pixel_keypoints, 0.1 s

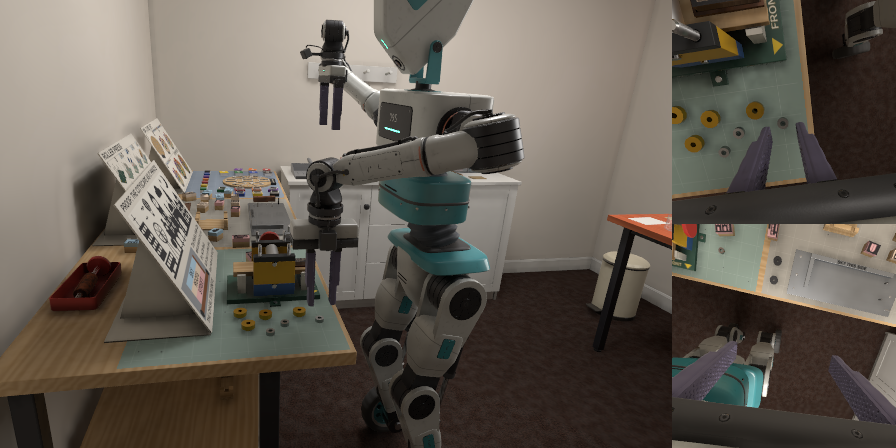R -20 -307 1366, -5 95 31, -29 -31 91, 128. L -30 153 925, -5 95 31, 97 -2 23, 34. Base. Camera 1327, 5 -95 -31

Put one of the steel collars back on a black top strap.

R494287500 L487529501497609500472611500 B500500500
